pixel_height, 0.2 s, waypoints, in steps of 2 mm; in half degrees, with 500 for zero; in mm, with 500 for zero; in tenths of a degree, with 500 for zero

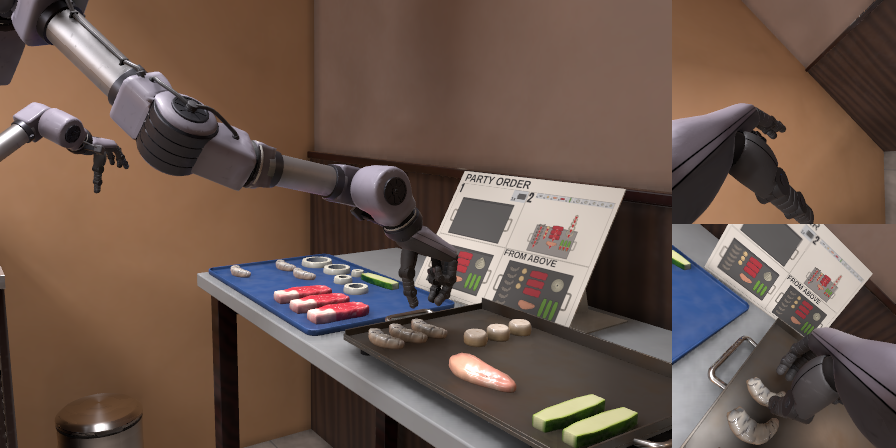R 153 320 1092, 0 100 0, 85 0 52, 30, tips 15 24 124, 22 69 125, 5 69 126, -11 40 65, -27 38 58. L -580 173 1686, -1 88 48, -29 45 -84, 96, tips 15 12 123, 26 -105 124, 5 -106 125, -16 -106 122, -40 -102 103. Base. Camera 1261, 0 17 98, 100 0 0

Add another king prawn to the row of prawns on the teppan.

R424297470500500500499t500500500i500500500m500500500r500500500l500500500 B509506512
